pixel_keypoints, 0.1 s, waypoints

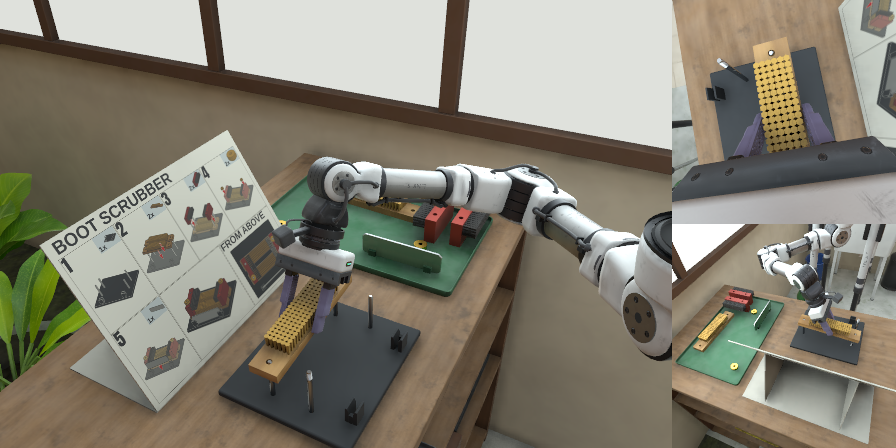R -54 149 925, -23 97 12, -88 -25 40, 50. Base. Camera 729, -2 -83 -55

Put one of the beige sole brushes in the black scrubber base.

R483553519482669521450650516 B500500500
